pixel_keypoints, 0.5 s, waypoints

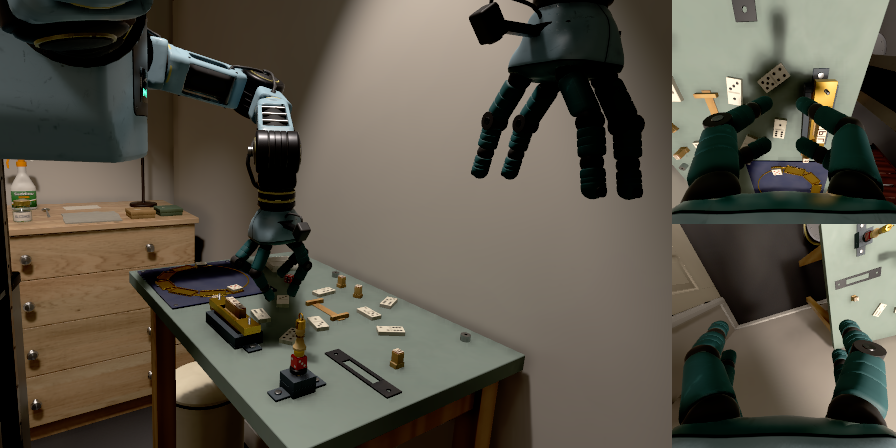R 184 -45 404, -6 98 20, -34 -21 92, 112, tips 19 -66 131, 19 66 131, -19 66 131, -19 -66 131. L -100 104 761, -4 97 23, -82 10 -56, 23, tips 18 20 131, 19 -20 131, -19 -20 109, -19 20 109. Base. Camera 343, 6 -98 -20

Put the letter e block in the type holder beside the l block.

R729206499i500500500 L558524422542642419561635420t500500500i500500500m500500501r500500500 B500500500
